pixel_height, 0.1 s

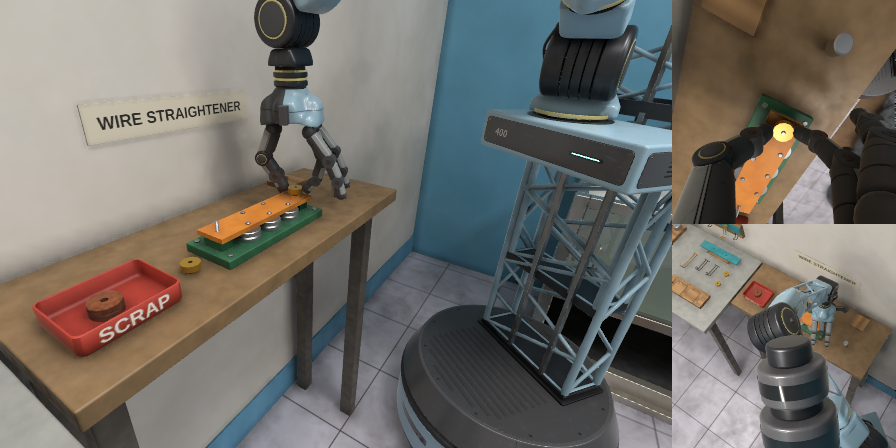R -70 238 677, 4 100 0, 99 -4 -14, 26, tips 0 -27 176, 30 95 176, 0 23 178, -30 94 177. Camera 307, 2 43 90, 100 -4 0

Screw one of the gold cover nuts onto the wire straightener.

R295180071500451500506t500496500i500504498m500504500r500504498
